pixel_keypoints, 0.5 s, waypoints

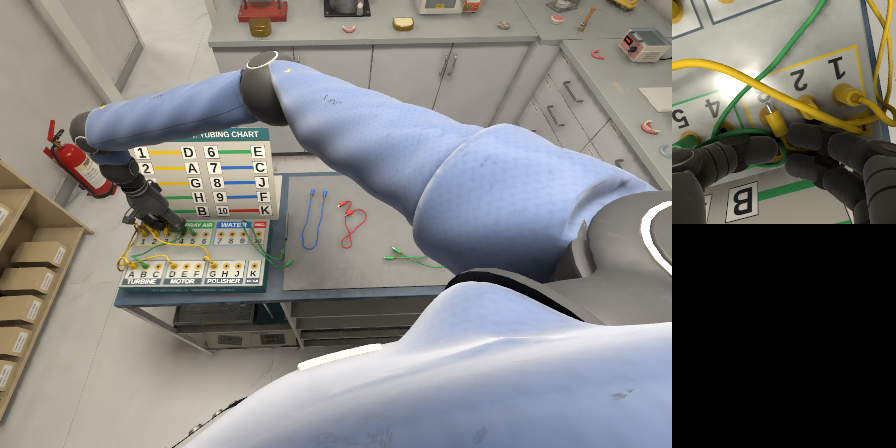R -512 6 976, 0 53 85, -94 -30 18, 6, tips 0 -17 159, 15 12 161, -15 12 161. Base. Head -25 58. Camera 900, 0 -52 -85

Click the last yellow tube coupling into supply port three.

R314467500336503501331500500t500505498i500498499m500493498 B500500500 E501500
